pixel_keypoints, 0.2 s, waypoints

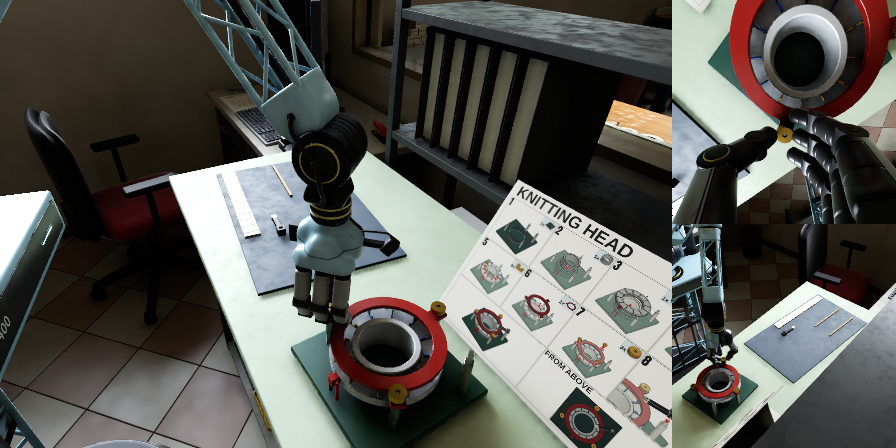R -9 132 705, -1 82 57, -29 54 -79, 19, tips 0 -21 175, 30 15 178, 0 22 179, -30 16 177. Base. Camera 632, 0 -82 -57

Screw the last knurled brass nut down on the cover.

R494531500500612484487618516t500502499i500499500m500495498r500501500 B500500501
